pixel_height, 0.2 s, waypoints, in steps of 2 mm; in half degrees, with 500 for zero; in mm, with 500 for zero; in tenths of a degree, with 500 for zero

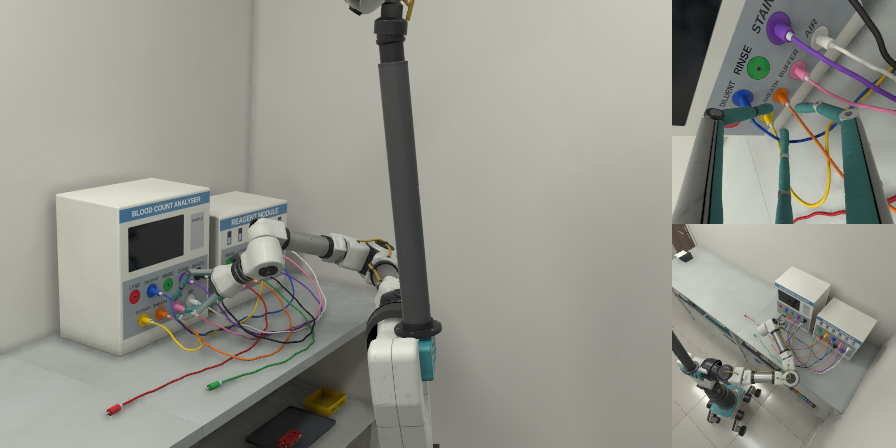R -358 652 1738, -75 58 31, 53 82 -22, 41, tips 0 -25 200, 22 13 199, -25 15 199. Base. Camera 1660, 1 23 97, 100 -6 0

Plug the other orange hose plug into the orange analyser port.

R190299519500475499501t500500500i500500500m498500500 B500500500
